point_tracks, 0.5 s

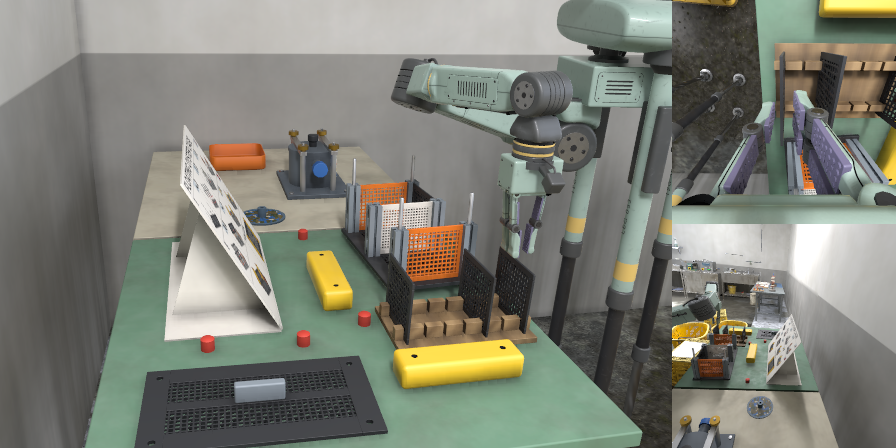R 306 31 1060, -3 93 36, -98 5 -20, 20. Base. Camera 549, 2 -94 -35
0: (528.8, 172.0, 1.017)
1: (530.0, 240.7, 1.064)
2: (507.9, 242.1, 1.056)
base: (0.000, 0.000, 0.000)

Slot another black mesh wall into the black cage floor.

0: (529.2, 177.1, 1.017)
1: (530.5, 245.8, 1.063)
2: (508.3, 247.1, 1.055)
